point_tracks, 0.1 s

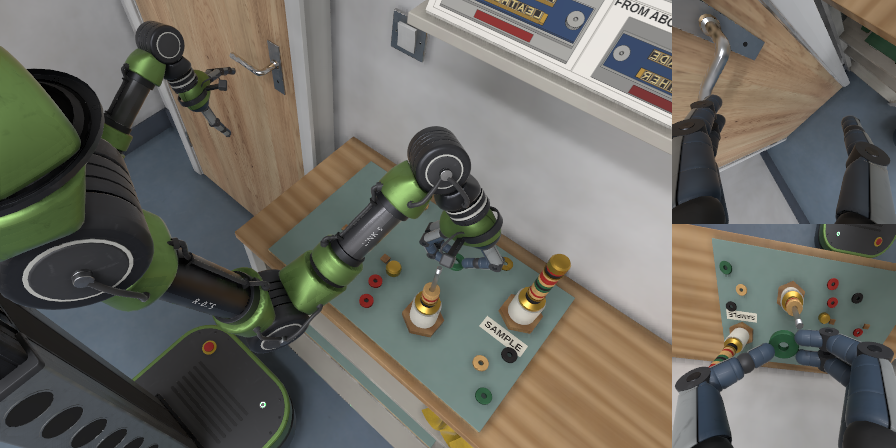R 204 64 795, 2 55 84, -87 -40 29, 20, tips 0 -18 128, 12 19 131, -12 19 131. L -268 -299 1141, 38 -3 92, -2 100 4, 126, tips 0 75 145, 12 -74 147, -12 -74 147. Base. Camera 1775, -2 -56 -83
0: (470.1, 222.1, 0.694)
1: (465.8, 265.6, 0.789)
2: (443.9, 255.8, 0.801)
3: (0.000, -0.018, 0.128)
4: (0.012, 0.019, 0.131)
5: (-0.012, 0.019, 0.131)
10: (193.0, 89.1, 1.030)
11: (225.1, 130.7, 1.144)
12: (225.8, 70.5, 1.138)
13: (0.000, 0.075, 0.145)
14: (0.012, -0.074, 0.147)
15: (-0.012, -0.074, 0.147)
base: (0.000, 0.000, 0.000)

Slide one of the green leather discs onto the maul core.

0: (454.5, 209.2, 0.698)
1: (452.7, 253.1, 0.793)
2: (438.2, 249.2, 0.800)
3: (0.000, -0.007, 0.122)
4: (0.012, 0.011, 0.128)
5: (-0.012, 0.011, 0.128)
10: (192.9, 89.1, 1.030)
11: (225.1, 130.7, 1.144)
12: (225.8, 70.4, 1.138)
